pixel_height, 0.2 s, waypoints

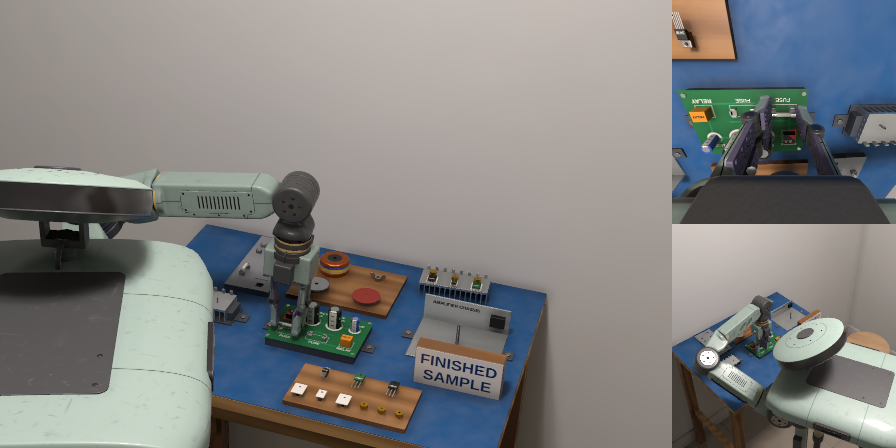R -42 1106 1657, -4 100 2, -95 -5 32, 31. Base. Camera 1157, 2 48 88, 100 -4 0

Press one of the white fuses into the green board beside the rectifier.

R286318048501499505469 B500500500
